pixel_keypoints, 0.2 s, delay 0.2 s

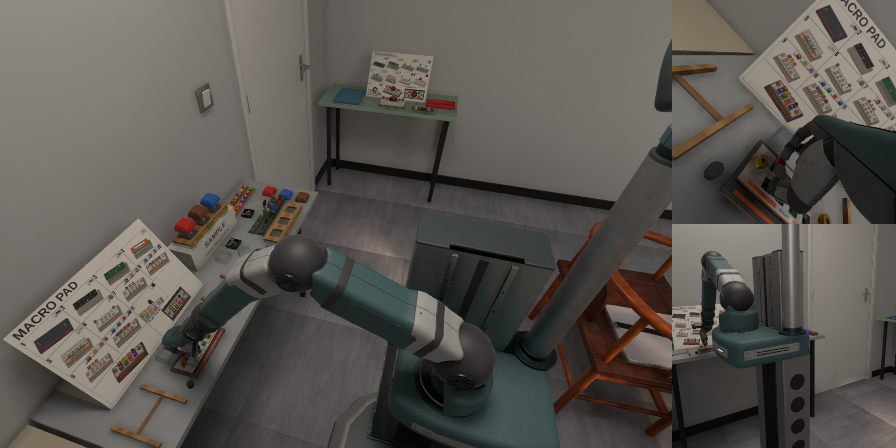R -418 362 963, -1 74 68, -97 -17 17, 3, tips 19 33 107, 19 58 108, 6 45 63. Base. Camera 1691, 1 -76 -65

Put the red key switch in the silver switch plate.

R338660503353694504348692502t501510495i501492496m500500500 B500500500
